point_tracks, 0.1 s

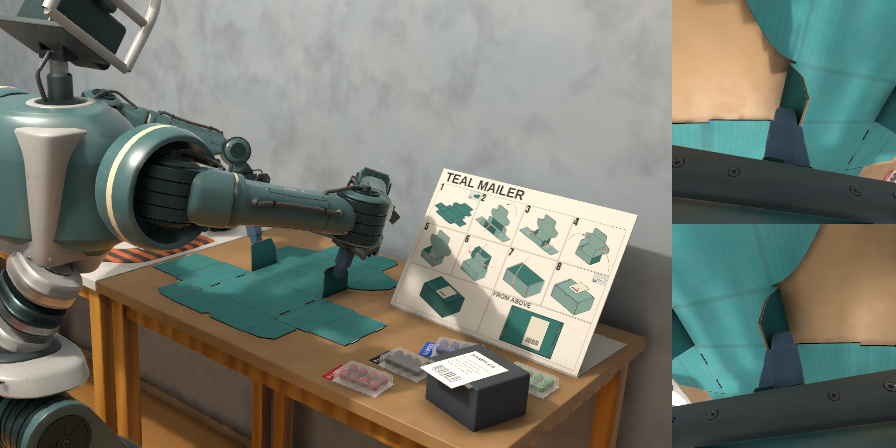R 8 97 1746, -29 82 50, 69 54 -48, 0. L -176 42 1896, 22 97 8, 72 -11 -69, 0. Base. Camera 684, 4 -95 -31
0: (356.7, 222.3, 1.686)
1: (335.4, 267.3, 1.751)
2: (342.1, 272.8, 1.741)
10: (243.6, 189.3, 1.886)
11: (259.0, 241.4, 1.889)
12: (253.1, 242.2, 1.903)
base: (0.000, 0.000, 0.000)

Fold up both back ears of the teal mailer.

0: (347.4, 222.6, 1.703)
1: (326.6, 267.0, 1.768)
2: (333.2, 272.5, 1.758)
10: (251.1, 194.4, 1.873)
11: (266.7, 246.8, 1.875)
12: (260.7, 247.6, 1.889)
